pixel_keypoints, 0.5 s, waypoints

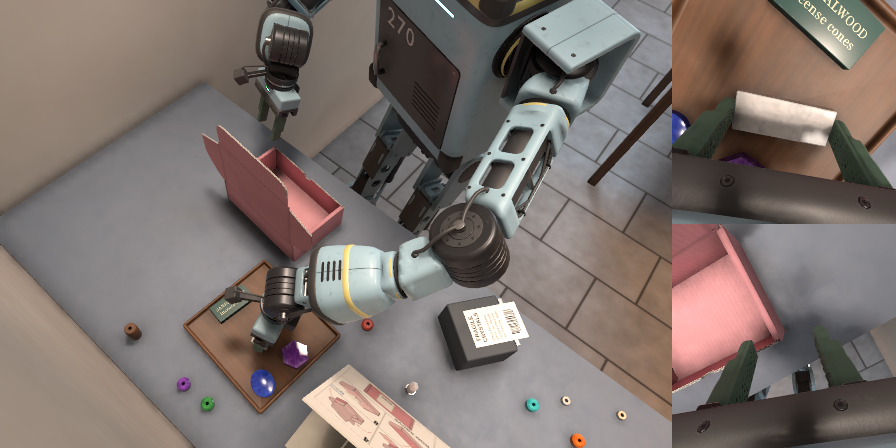R -153 -224 1096, -29 60 75, -51 -76 41, 55. L -135 206 979, -24 44 86, 38 -78 50, 90. Base. Camera 976, 8 -51 -86

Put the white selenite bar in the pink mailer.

R443288500 L456600445454594451436666451 B500500500
